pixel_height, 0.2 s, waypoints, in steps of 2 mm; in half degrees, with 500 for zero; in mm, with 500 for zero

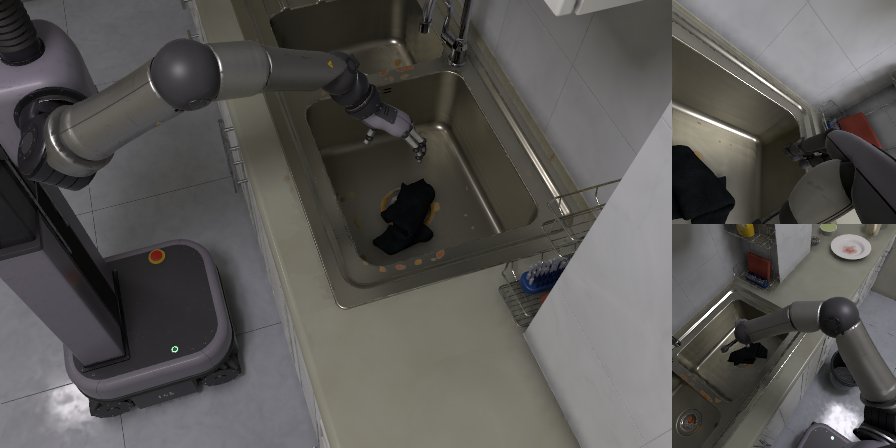R 105 933 757, 5 100 -1, 97 -5 -25, 81, tips 13 -11 103, 17 86 105, 3 90 105, -10 90 102. Camera 1869, 0 85 53, 100 0 0

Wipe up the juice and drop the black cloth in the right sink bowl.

R377138483500500501500t500500500i500504499m500500499r500499501
